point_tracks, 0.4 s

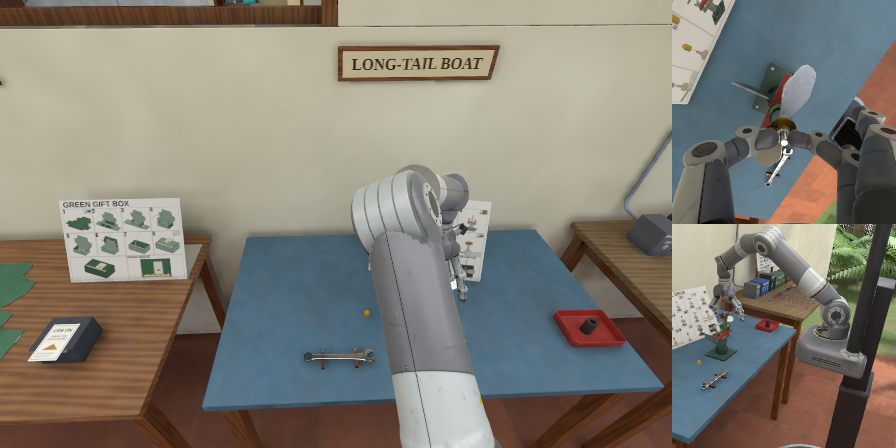R 275 153 931, 3 82 57, 42 51 -75, 10, tips 0 -18 157, 30 97 176, 0 15 160, -30 97 175. Base. Camera 928, 0 -78 -63
0: (435.8, 243.4, 0.862)
1: (426.4, 272.5, 0.942)
2: (433.0, 278.9, 0.920)
3: (0.000, -0.018, 0.157)
4: (0.030, 0.097, 0.176)
5: (0.000, 0.015, 0.160)
6: (-0.030, 0.097, 0.175)
base: (0.000, 0.000, 0.000)

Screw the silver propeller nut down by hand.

0: (435.5, 244.0, 0.862)
1: (426.3, 273.1, 0.941)
2: (432.5, 279.3, 0.920)
3: (0.000, -0.019, 0.157)
5: (0.000, 0.016, 0.160)
6: (-0.030, 0.097, 0.176)
